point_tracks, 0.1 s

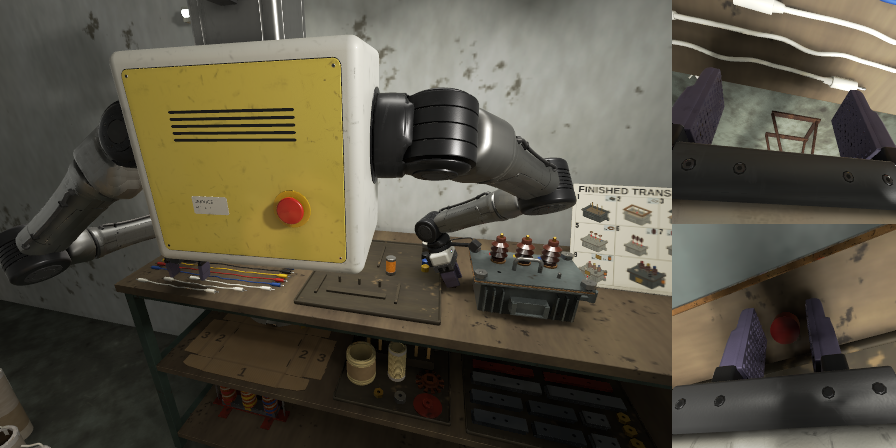R 349 162 1002, 42 89 17, -43 36 -83, 36. L -443 147 1022, 4 92 38, 97 5 -22, 94. Base. Camera 573, -4 -92 -38
0: (437.2, 242.0, 0.982)
1: (453.6, 273.0, 1.026)
2: (450.9, 282.3, 0.979)
10: (180.3, 235.7, 0.976)
11: (205.5, 273.2, 1.009)
12: (172.4, 270.0, 1.034)
base: (0.000, 0.000, 0.000)

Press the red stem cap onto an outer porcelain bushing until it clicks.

0: (436.8, 242.7, 0.984)
1: (453.3, 273.6, 1.027)
2: (450.6, 282.9, 0.980)
